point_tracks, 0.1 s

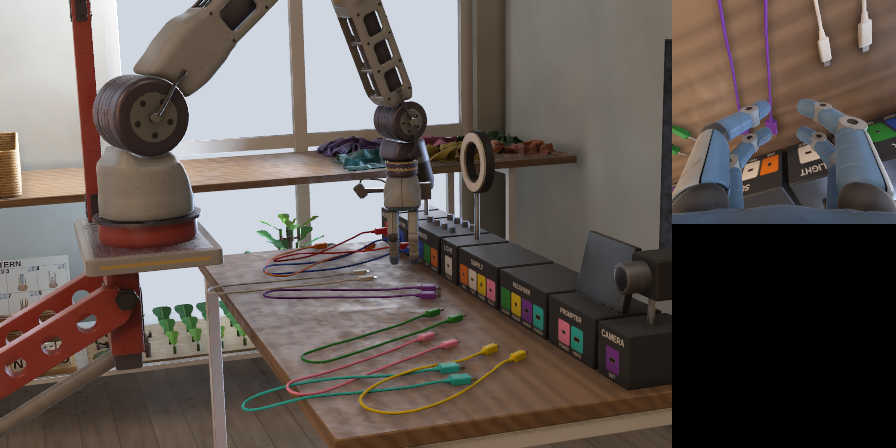R 128 55 2020, 5 98 22, 8 -22 97, 29, tips 18 -23 147, 18 23 147, -18 23 147, -18 -23 147. Base. Camera 527, -3 -98 -20
0: (401.4, 189.7, 1.995)
1: (403.2, 255.8, 1.996)
2: (403.7, 249.3, 2.044)
3: (0.018, -0.023, 0.147)
4: (0.018, 0.023, 0.147)
5: (-0.018, 0.023, 0.147)
6: (-0.018, -0.023, 0.147)
base: (0.000, 0.000, 0.000)

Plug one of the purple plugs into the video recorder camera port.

0: (408.0, 195.6, 1.949)
1: (409.7, 263.2, 1.949)
2: (410.7, 256.7, 1.997)
3: (0.018, -0.022, 0.147)
4: (0.018, 0.022, 0.147)
